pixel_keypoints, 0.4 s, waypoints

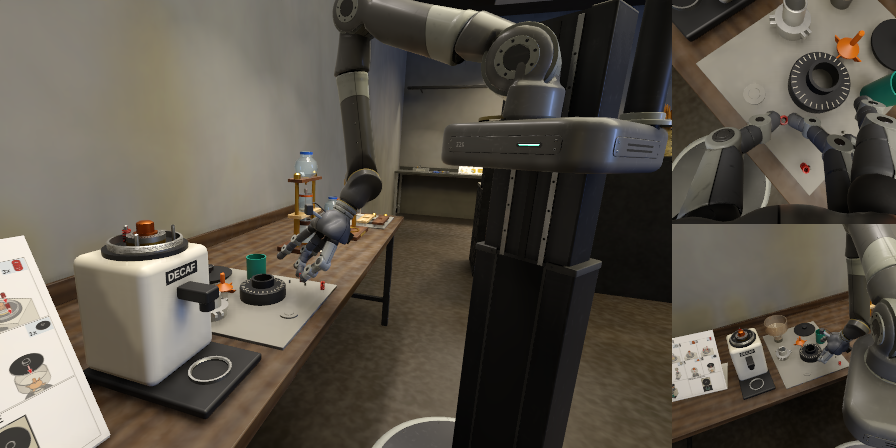R -82 121 876, -55 83 -6, -46 -24 85, 8, tips 0 -16 175, 30 99 175, 0 14 178, -30 99 175. Base. Camera 388, 3 -98 -21

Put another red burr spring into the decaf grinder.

R455462360427531353423527348t500511496i500500500m500483492r500500500 B500500500
